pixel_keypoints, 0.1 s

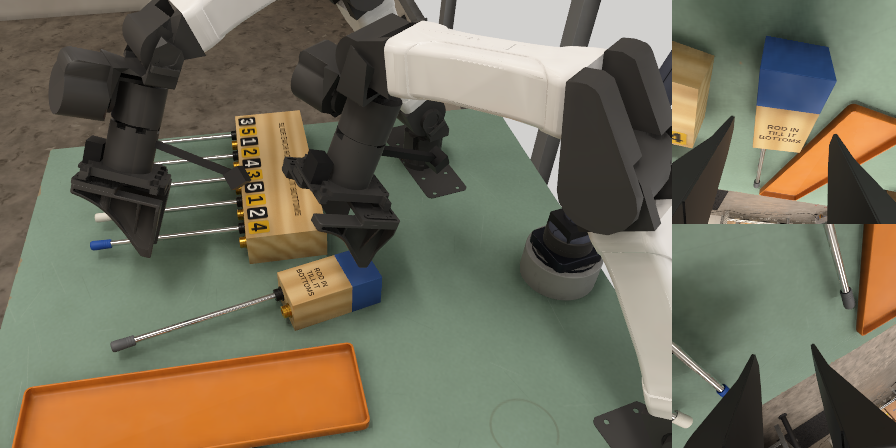R -233 22 787, -28 91 30, 10 34 -93, 42. L 21 19 778, -32 80 51, 37 60 -71, 75. Camera 638, 0 -73 -68

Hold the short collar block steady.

R334390500319512500310539500 L550400501531559500502489501
